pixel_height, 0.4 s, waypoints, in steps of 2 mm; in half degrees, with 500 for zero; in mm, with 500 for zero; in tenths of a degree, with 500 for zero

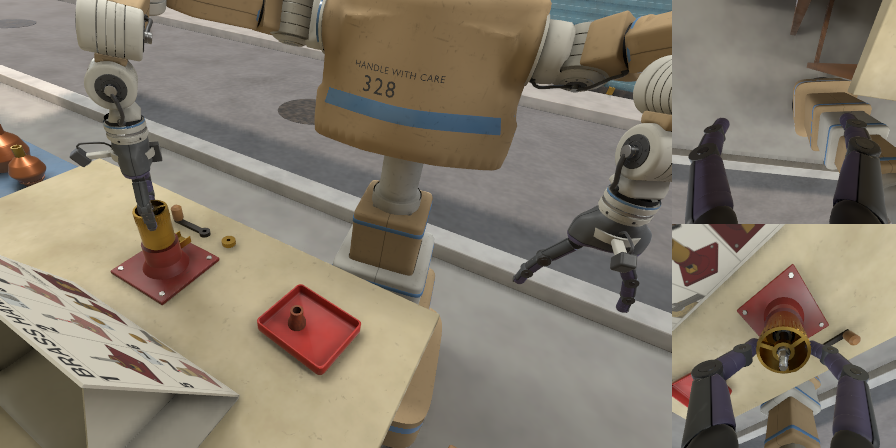R -315 426 560, 0 100 0, -36 0 93, 51, tips 0 -35 146, 0 33 146. L 392 412 396, 0 100 0, -94 0 33, 126, tips 0 75 146, 0 -74 147. Base. Camera 1368, 4 61 79, 100 -6 0

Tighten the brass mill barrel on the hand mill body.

R150211471500612500485t500524493i500468490 L570289478 B500500500
